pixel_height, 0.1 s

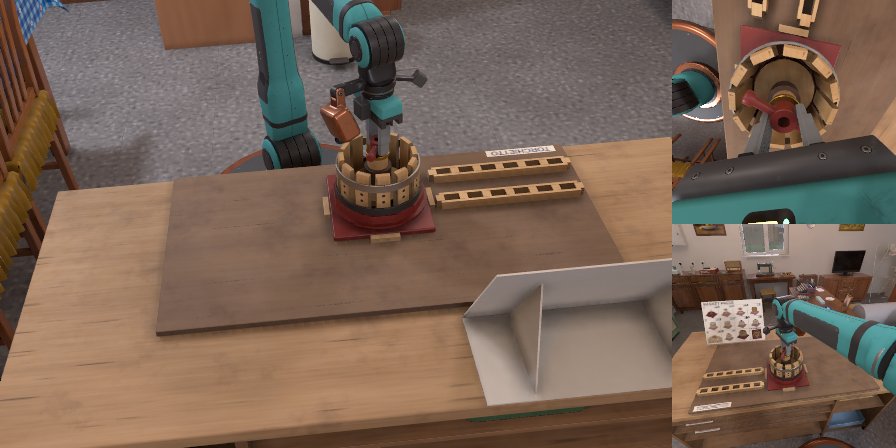R 46 874 1226, 0 100 0, 47 0 -88, 34. Camera 1049, -3 66 75, 100 4 0

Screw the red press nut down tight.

R377142178499505501522
